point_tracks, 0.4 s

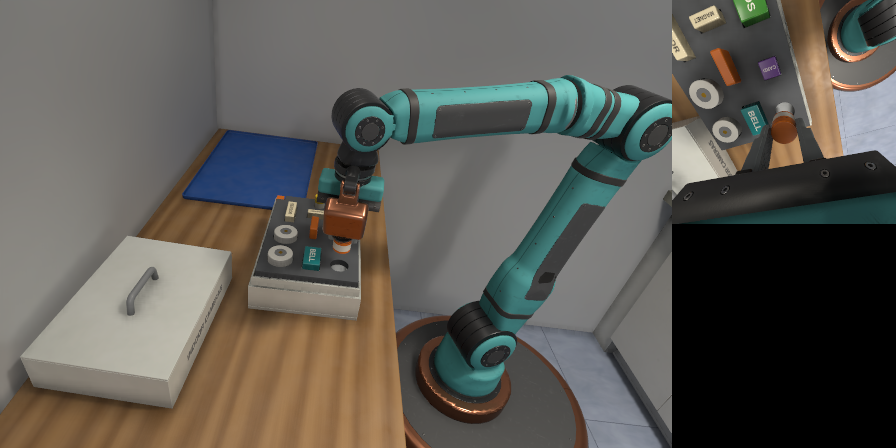R 15 19 794, -12 82 56, 99 17 -4, 33. Base. Camera 1442, 12 -82 -55
0: (351.7, 176.9, 0.727)
1: (329.0, 230.6, 0.795)
2: (356.5, 235.3, 0.793)
base: (0.000, 0.000, 0.000)

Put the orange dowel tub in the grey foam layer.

0: (351.0, 182.0, 0.731)
1: (330.0, 235.3, 0.799)
2: (354.3, 239.4, 0.797)
